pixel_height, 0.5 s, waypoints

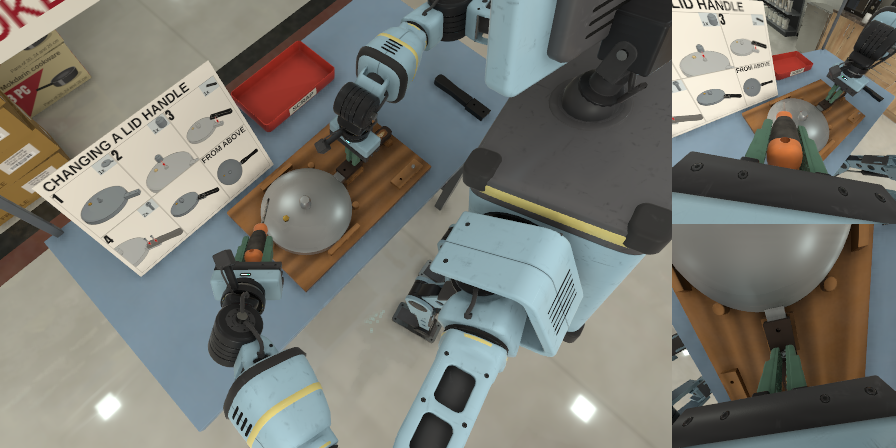R 38 898 508, 0 100 0, -73 0 68, 8. L -150 744 240, 1 53 85, 100 -1 0, 33. Base. Camera 952, 0 94 35, 100 0 0

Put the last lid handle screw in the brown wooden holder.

R355154069500500500492 L257243207500500500468 B500500500
